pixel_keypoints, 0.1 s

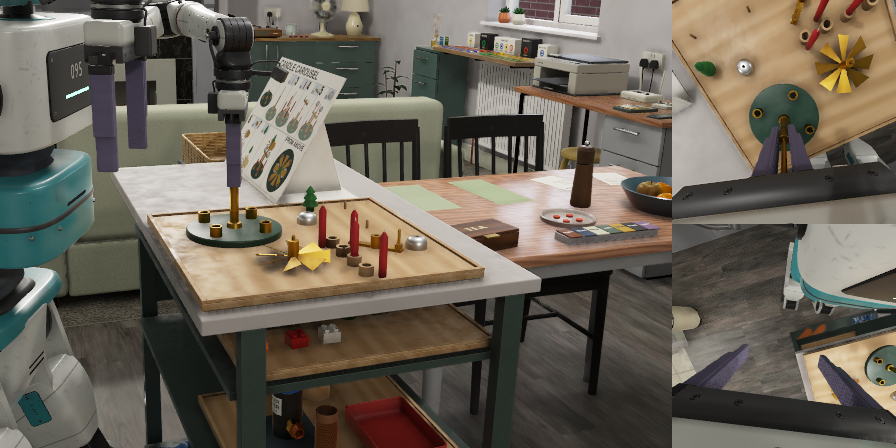R -275 -96 1088, -3 96 29, 4 -29 96, 128. L -187 -83 1548, -3 96 29, 6 29 -95, 16. Camera 1357, 3 -96 -29

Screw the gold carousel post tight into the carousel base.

R284249500 L397335500394433505401430495
